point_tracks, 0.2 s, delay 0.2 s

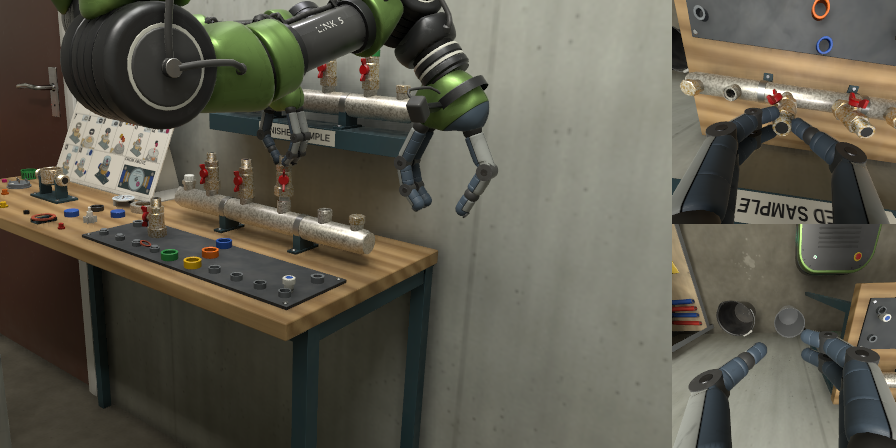R 129 -29 773, -4 96 27, -84 -18 51, 37, tips 0 -28 146, 12 27 147, -12 27 147. L -98 -126 1188, 2 97 24, -82 -13 56, 12, tips 0 15 145, 12 -13 147, -12 -14 147. Base. Camera 375, 3 -96 -28
0: (449.7, 98.9, 0.740)
1: (463.1, 202.7, 0.758)
2: (419.8, 195.1, 0.788)
3: (0.000, -0.028, 0.146)
4: (0.012, 0.027, 0.147)
5: (-0.012, 0.027, 0.147)
10: (280.1, 90.3, 1.159)
11: (276.1, 155.1, 1.197)
12: (289.2, 156.2, 1.180)
13: (0.000, 0.015, 0.145)
14: (0.012, -0.013, 0.147)
15: (-0.012, -0.014, 0.147)
base: (0.000, 0.000, 0.000)

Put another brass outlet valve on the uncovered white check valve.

0: (449.5, 98.7, 0.740)
1: (463.0, 202.6, 0.758)
2: (419.6, 195.0, 0.787)
4: (0.012, 0.026, 0.147)
5: (-0.012, 0.026, 0.147)
10: (280.2, 98.3, 1.163)
11: (278.6, 162.9, 1.198)
12: (286.9, 163.7, 1.186)
13: (0.000, 0.008, 0.142)
14: (0.012, -0.005, 0.144)
15: (-0.012, -0.006, 0.144)
